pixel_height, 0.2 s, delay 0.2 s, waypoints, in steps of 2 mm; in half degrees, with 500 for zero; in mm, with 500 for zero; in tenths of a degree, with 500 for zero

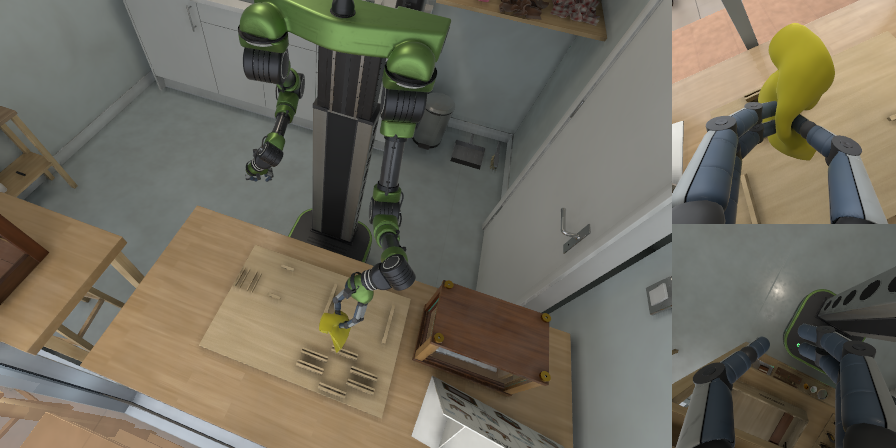R -258 1202 1022, 0 93 36, 97 -9 23, 31, tips 0 -25 145, 12 24 146, -12 24 147. L 79 1016 331, -41 71 -57, -67 19 72, 6, tips 0 12 144, 12 -12 146, -12 -11 145. Base. Camera 2038, 5 83 55, 100 -6 0

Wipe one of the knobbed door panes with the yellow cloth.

R260177418500500500500t500500500i500500500m500499500 L377319531456513502494t500473485i500521490m500520490 B500500500
